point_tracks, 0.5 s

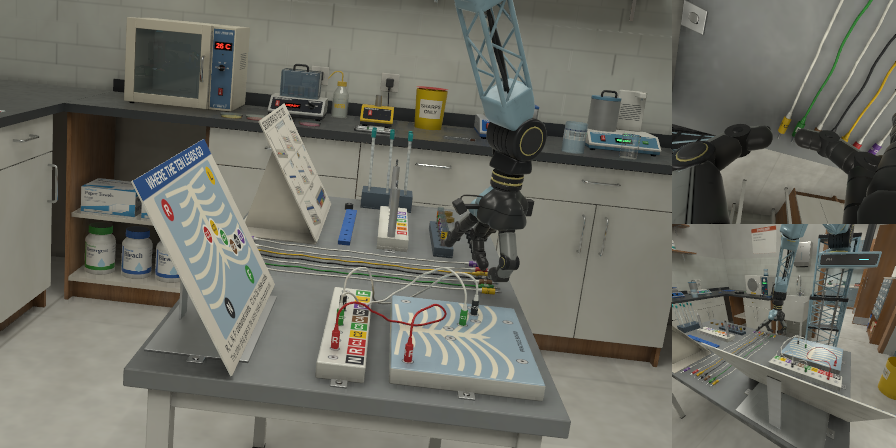R 296 94 1635, -13 93 35, -28 -37 89, 24, tips 0 -25 158, 30 125 157, 0 22 160, -30 124 157. Camera 1298, 9 -97 -24
0: (498.7, 213.8, 1.593)
1: (491.8, 276.1, 1.615)
2: (481.9, 266.6, 1.655)
3: (0.000, -0.025, 0.158)
4: (0.030, 0.125, 0.157)
5: (0.000, 0.022, 0.160)
6: (-0.030, 0.124, 0.157)

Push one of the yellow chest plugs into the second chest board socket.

0: (495.6, 233.6, 1.604)
1: (488.8, 295.0, 1.627)
2: (478.0, 285.1, 1.665)
3: (0.000, -0.025, 0.157)
5: (0.000, 0.023, 0.160)
